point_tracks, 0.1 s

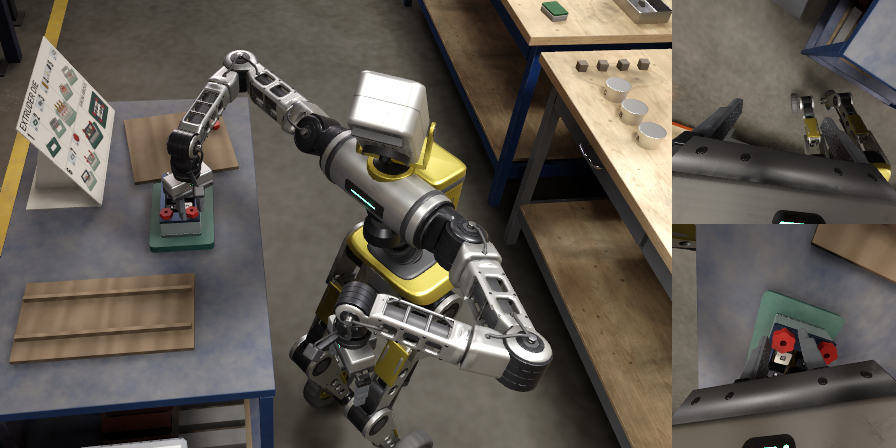R -357 -33 1731, -6 71 71, -76 43 -49, 39. L 21 284 1330, -6 71 70, -38 -67 64, 110. Base. Camera 1320, 6 -71 -71
0: (186.0, 173.0, 1.647)
1: (200.7, 204.8, 1.746)
2: (180.1, 214.8, 1.717)
10: (350.6, 334.6, 1.246)
11: (333.0, 346.0, 1.372)
12: (359.5, 401.0, 1.289)
base: (0.000, 0.000, 0.000)

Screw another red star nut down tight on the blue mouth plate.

0: (186.1, 173.0, 1.647)
1: (196.0, 202.2, 1.751)
2: (184.8, 217.5, 1.711)
10: (350.6, 334.6, 1.246)
11: (333.0, 346.0, 1.372)
12: (359.4, 401.0, 1.289)
